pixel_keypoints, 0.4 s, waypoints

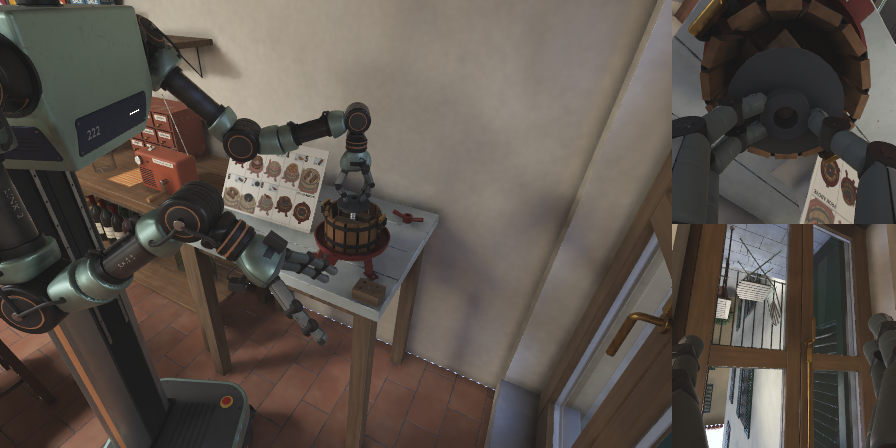R -22 119 571, 77 59 26, 5 -46 88, 126, tips 0 -75 146, 12 74 147, -12 74 147. L 54 -82 1084, -1 85 53, -96 14 -24, 29, tips 0 26 145, 12 -20 146, -12 -19 146. Base. Camera 730, 2 -85 -53

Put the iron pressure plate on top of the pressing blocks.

R422547500481662499489571500t500500500 L518417518511473518522471515t500477491i500519493m500518493 B500500500
